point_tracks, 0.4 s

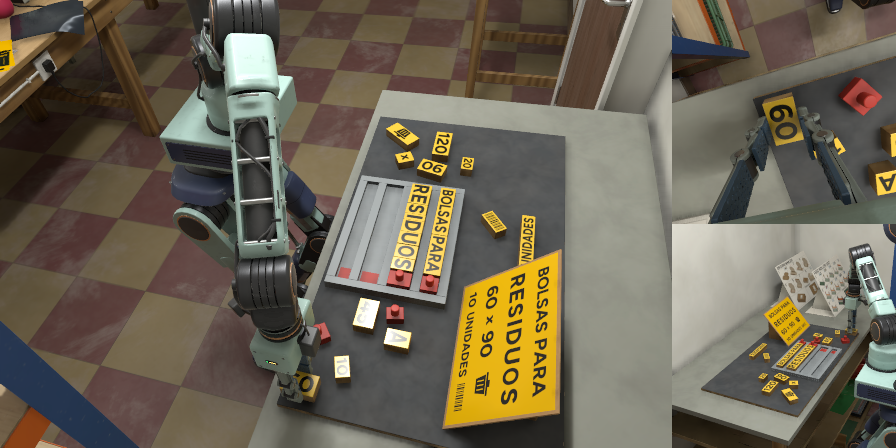R -62 259 869, 9 66 74, 29 -73 61, 37. Base. Camera 869, -8 -66 -75
0: (286.4, 343.0, 0.780)
1: (292.0, 394.0, 0.852)
2: (303.4, 363.0, 0.887)
base: (0.000, 0.000, 0.000)

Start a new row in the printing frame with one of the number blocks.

0: (306.9, 281.3, 0.796)
1: (308.0, 332.5, 0.873)
2: (323.8, 311.3, 0.898)
